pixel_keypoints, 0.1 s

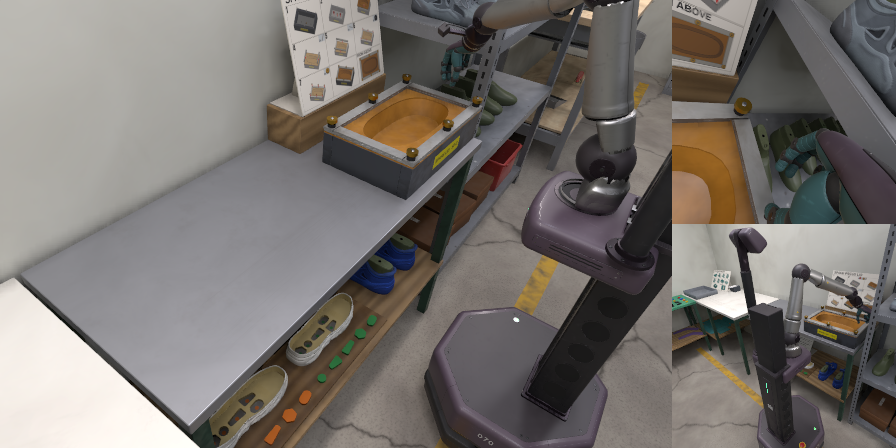R 342 -434 1375, -7 77 64, -14 -64 75, 37, tips 15 21 124, 24 72 125, 7 73 125, -10 41 66, -21 39 60. Base. Camera 1509, 7 -77 -64

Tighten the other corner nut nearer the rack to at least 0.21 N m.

R630224489625291493617282487t500500500i500499500m500500500r500500500l500500500 B500500500
